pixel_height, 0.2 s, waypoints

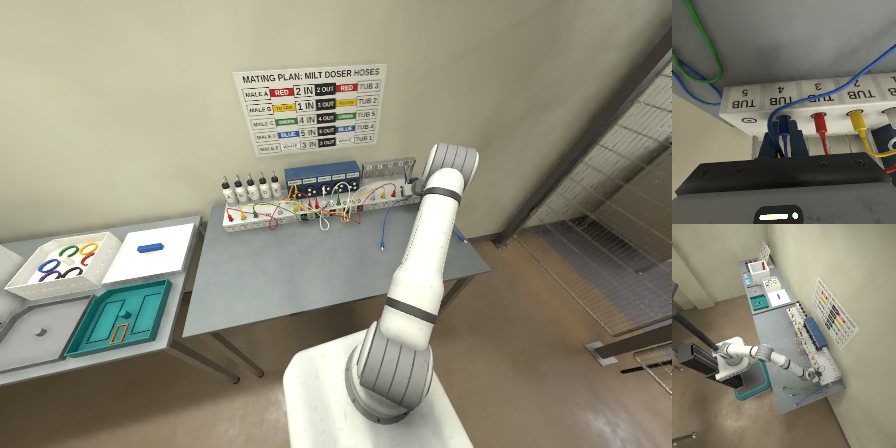R 328 675 837, -14 71 69, -98 1 -21, 14. Base. Head -17 47. Camera 747, 0 73 68, 100 0 0

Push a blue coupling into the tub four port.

R404190074501500500487 B500500500 E500499
